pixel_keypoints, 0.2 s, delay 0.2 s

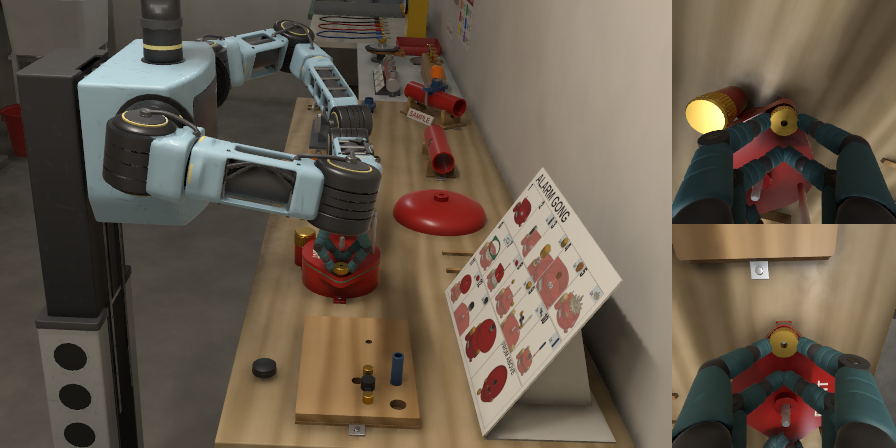R 11 67 1433, -4 91 42, -100 -5 1, 20, tips 18 -18 130, 19 18 131, -19 5 126, -19 -5 126. L 19 8 1566, -4 91 41, 94 -10 32, 20, tips 19 18 130, 19 -18 131, -19 -5 126, -19 5 126. Base. Camera 733, 4 -91 -41

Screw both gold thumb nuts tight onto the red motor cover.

R518469491516563484511554498t501527487i500460474m500475483r500525483 L501419502504505493495499511t500476489i500538476m500522485r500478485 B500500500
